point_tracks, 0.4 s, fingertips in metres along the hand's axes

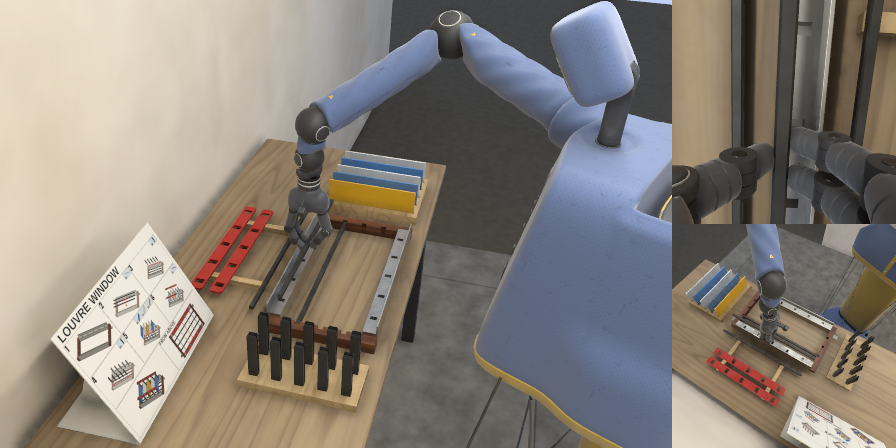R -78 46 1937, -4 83 56, -96 -18 20, 7, tips 0 -17 176, 15 12 178, -15 12 178. Base. Camera 1213, 3 -83 -55
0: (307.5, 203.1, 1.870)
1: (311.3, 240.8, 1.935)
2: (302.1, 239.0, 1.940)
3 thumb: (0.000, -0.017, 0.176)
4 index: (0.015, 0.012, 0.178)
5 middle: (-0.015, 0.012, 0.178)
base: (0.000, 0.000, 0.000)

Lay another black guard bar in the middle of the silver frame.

0: (337.8, 217.6, 1.857)
1: (339.9, 254.9, 1.922)
2: (332.9, 253.6, 1.926)
3 thumb: (0.000, -0.004, 0.171)
4 index: (0.015, 0.001, 0.173)
5 middle: (-0.015, 0.001, 0.174)
